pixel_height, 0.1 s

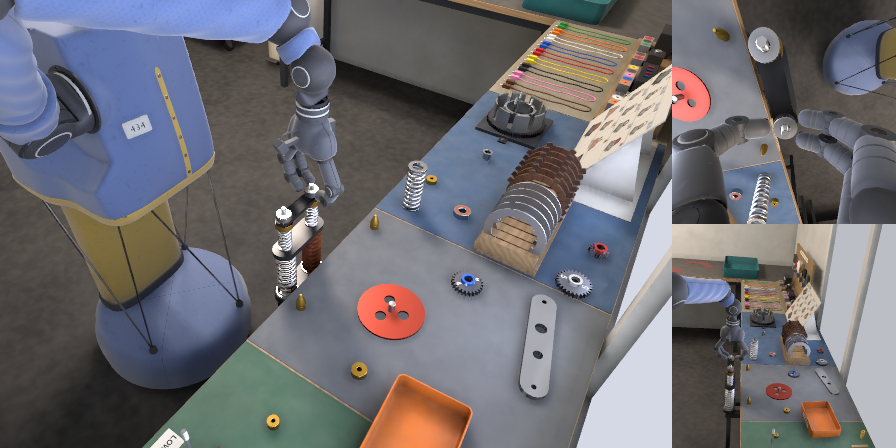R -27 638 781, -1 100 0, -63 0 78, 31, tips 0 -28 159, 15 26 160, -15 26 160. Base. Camera 782, 2 68 73, 100 -3 0

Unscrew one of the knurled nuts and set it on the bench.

R311192144500547500501t500500500i500500500m500500500 B500500500
